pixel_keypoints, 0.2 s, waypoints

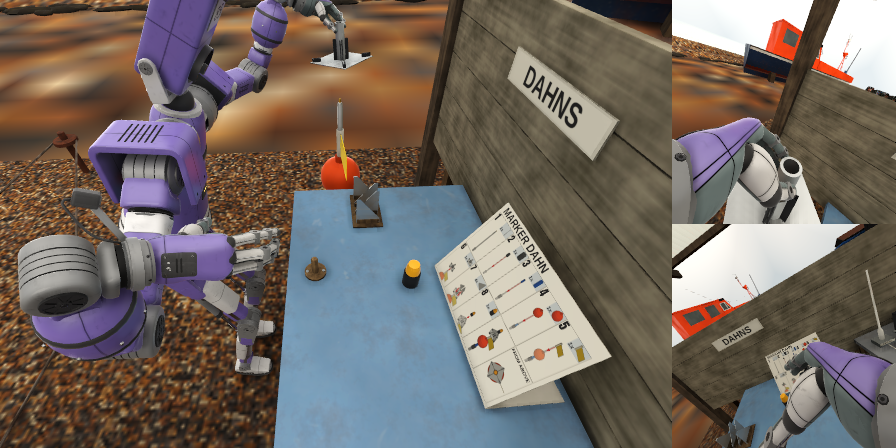R -152 9 517, 24 -27 93, 96 18 -20, 96, tips 15 -12 123, 21 106 124, 4 106 125, -13 107 122. L 9 -682 1139, 64 76 10, -59 57 -57, 24, tips 13 -26 124, 23 -65 125, 4 -63 125, -10 -43 56. Base. Camera 1658, -2 -71 -71

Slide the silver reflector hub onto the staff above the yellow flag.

R352548497369496498436517497t500500500i500500500r500500500 L478162498499206502503203494t505462484i498521492m502517492r500500500 B500500500
